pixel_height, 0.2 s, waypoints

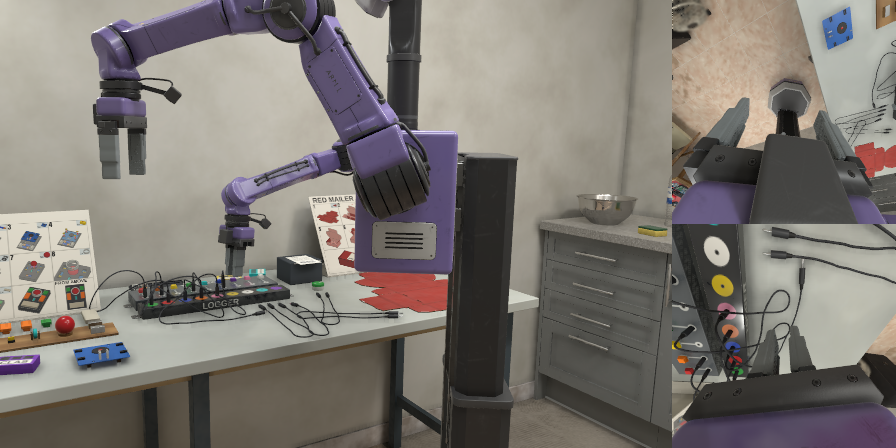R -270 380 1541, -6 99 -9, 75 -1 -67, 19. L -371 74 1035, 0 100 0, 8 0 100, 94. Base. Camera 503, 0 16 99, 100 -1 0

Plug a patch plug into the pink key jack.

R234281101534513469500 L124169429 B500500500
